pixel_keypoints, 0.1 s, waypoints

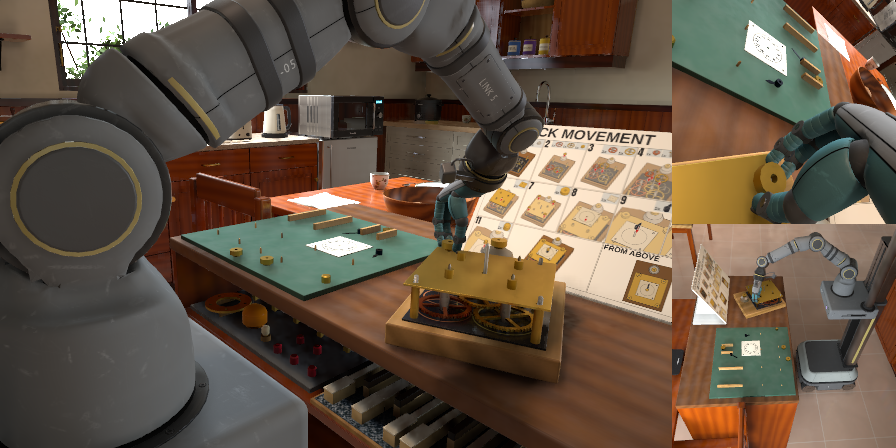R 177 27 770, -2 97 25, -25 -25 94, 21, tips 12 19 105, 20 54 106, 5 51 106. Base. Camera 323, 1 -97 -26

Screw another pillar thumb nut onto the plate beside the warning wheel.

R618410499610527513614522487t502518496i499491498m500491496 B500501500
